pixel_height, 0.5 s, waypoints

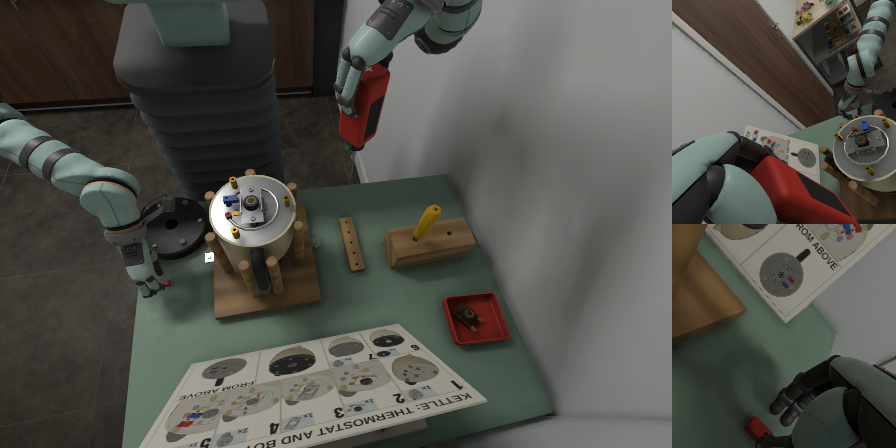R -316 662 229, 0 100 0, 24 0 -97, 19, tips 13 23 104, 18 55 105, 3 55 105. L 54 271 343, 1 100 2, 69 -2 72, 36, tips 11 -12 104, 19 -60 105, 4 -60 105. Base. Camera 693, 7 87 50, 100 -8 0

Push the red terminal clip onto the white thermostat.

R161282013499496500500t500500500i500500500m500500500 L360096423500500500485t505464489i498522492m500512496 B501500500
